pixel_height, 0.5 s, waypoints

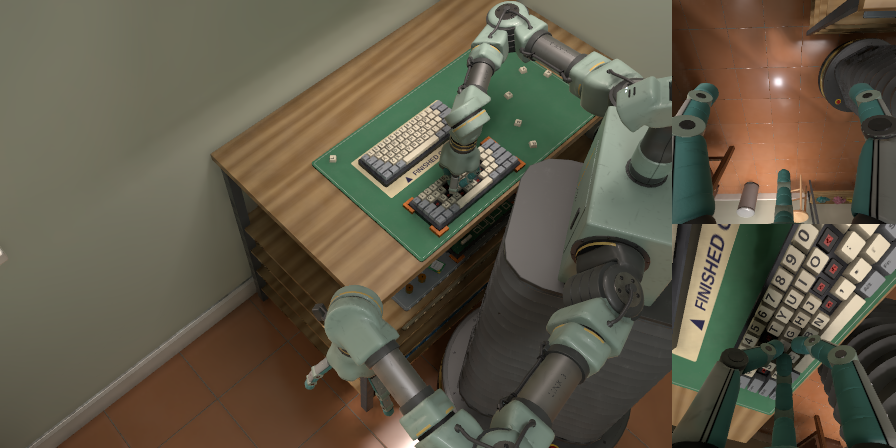R 240 1331 962, 1 100 0, 67 0 -74, 10, tips 0 -9 147, 15 9 147, -10 6 147. L -5 1142 417, 0 100 0, 34 0 94, 142, tips 0 82 147, 71 -41 147, -71 -41 147. Base. Camera 1386, -3 84 54, 100 4 0

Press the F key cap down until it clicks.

R454187038500501500490t500505500i491495500m506496500 L355373244500500500500 B500500500
